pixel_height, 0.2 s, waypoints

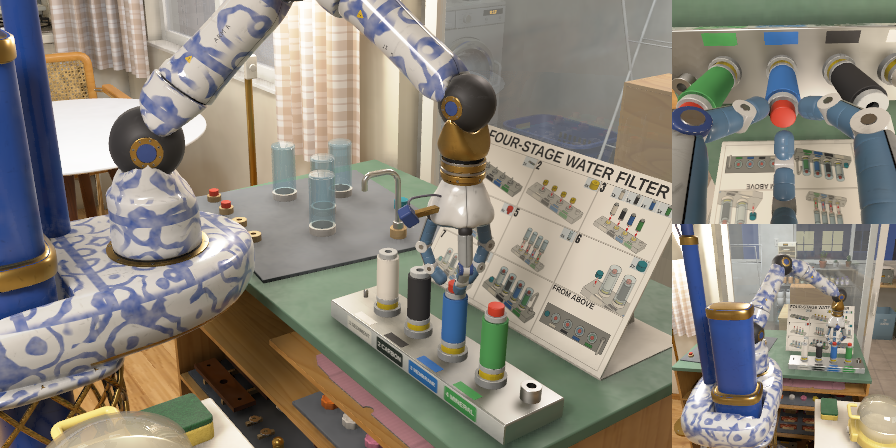R 164 501 1002, 0 100 1, -4 -1 100, 27, tips 0 -22 145, 19 11 146, -18 11 146. Base. Camera 659, 0 38 92, 100 1 0

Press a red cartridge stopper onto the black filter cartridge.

R448261178499500500506t500497500i503502500m496502500 B500500500
